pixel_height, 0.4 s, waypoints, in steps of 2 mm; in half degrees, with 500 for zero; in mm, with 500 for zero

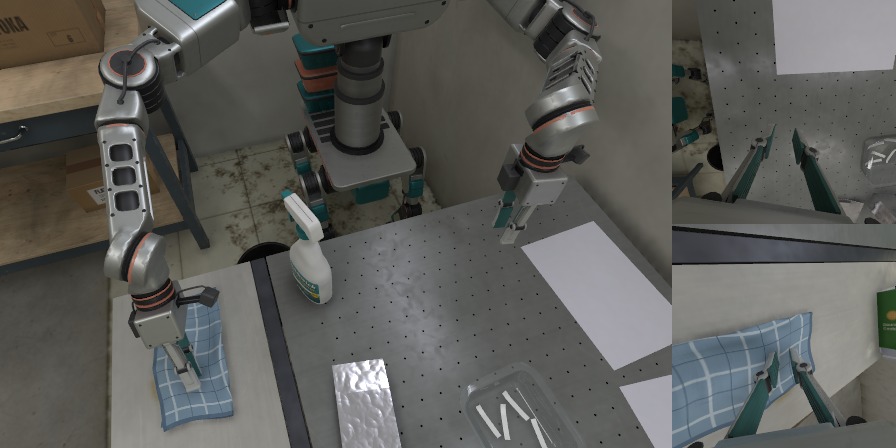R -273 756 187, 16 87 -46, 26 -49 -83, 20. L 333 652 444, 0 100 -9, 10 -9 -99, 31. Camera 1542, -1 82 57, 100 1 0

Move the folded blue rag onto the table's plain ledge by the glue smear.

R193392393498500500501 L504227445499500500500
